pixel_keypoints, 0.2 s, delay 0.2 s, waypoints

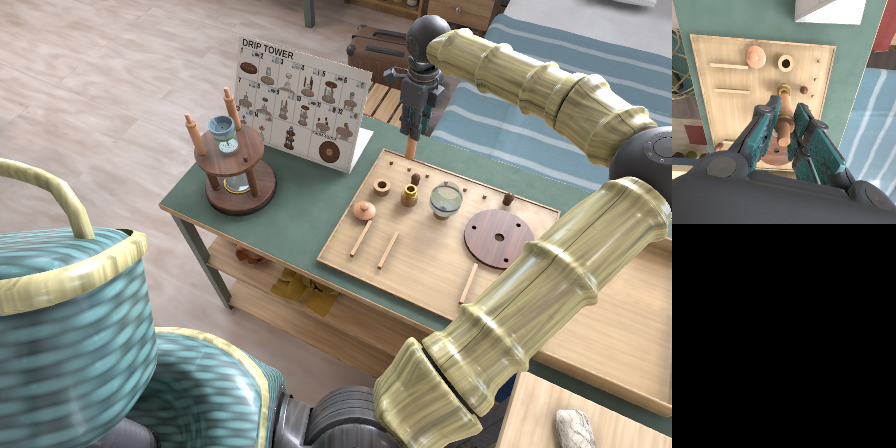R 185 -230 1066, 3 55 83, 64 -65 41, 20. Camera 1065, -2 -55 -84

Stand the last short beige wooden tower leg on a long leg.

R540277478535344483540337476
